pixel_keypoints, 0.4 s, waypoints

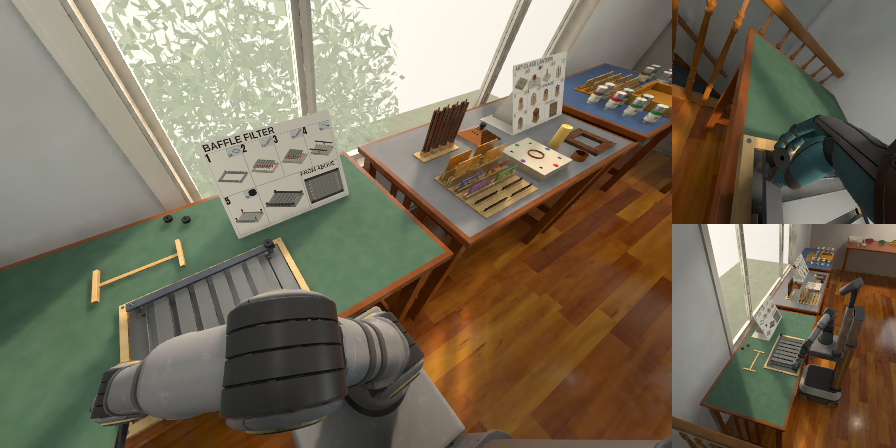R -391 354 486, 1 65 76, -99 -7 7, 24, tips 12 21 105, 20 57 105, 6 58 106. Base. Camera 650, 0 -65 -76

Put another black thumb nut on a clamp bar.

R251759495310775493285765502t500494500i500507501m500505500 B500499500
